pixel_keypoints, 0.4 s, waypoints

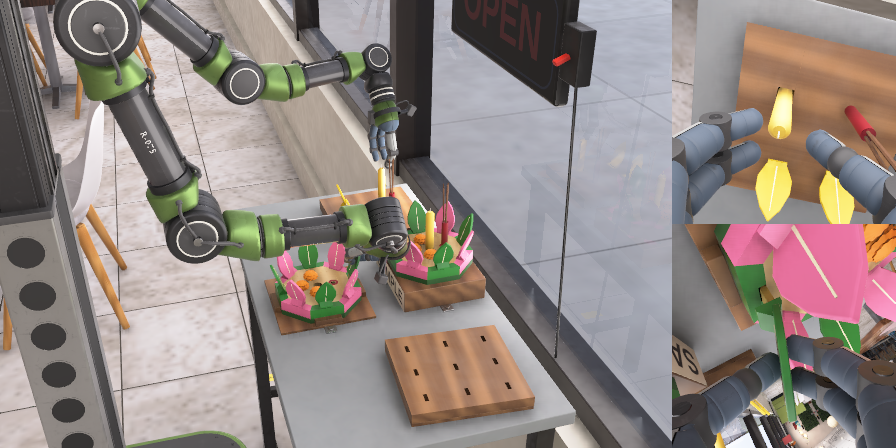R 45 67 1660, -47 25 84, -88 -20 -43, 0, tips 0 -9 145, 12 8 147, -12 9 146. L 119 -163 1955, 2 84 54, 37 49 -78, 28, tips 0 23 146, 12 -22 147, -12 -22 147. Base. Camera 986, -4 -87 -50

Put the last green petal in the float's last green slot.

R550535503525555504515552502t500509496i500492497m500491496 L547334500551408499542394502t500500500i500500499m500500499 B500500500
